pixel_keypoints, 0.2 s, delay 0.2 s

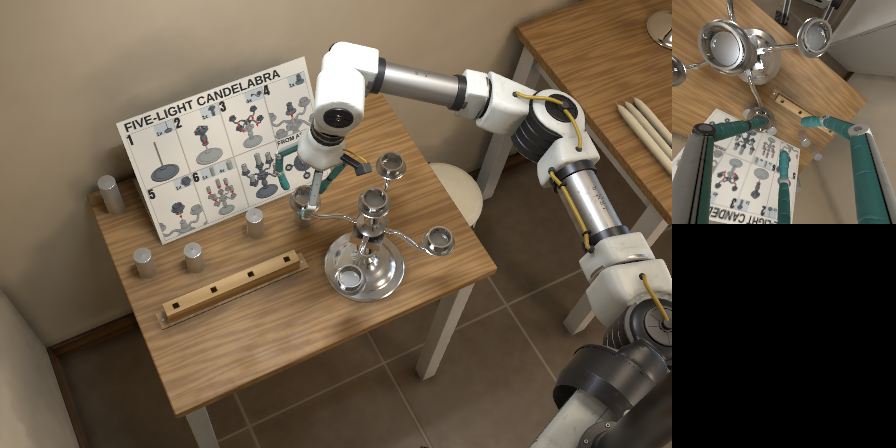R -61 -52 1476, -23 48 84, -84 34 -42, 60, tips 0 -37 199, 32 18 199, -32 18 199. Base. Camera 1552, 4 -50 -86

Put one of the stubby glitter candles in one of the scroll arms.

R425438539425474537386491530t500499500i500500500m500500500 B500500500
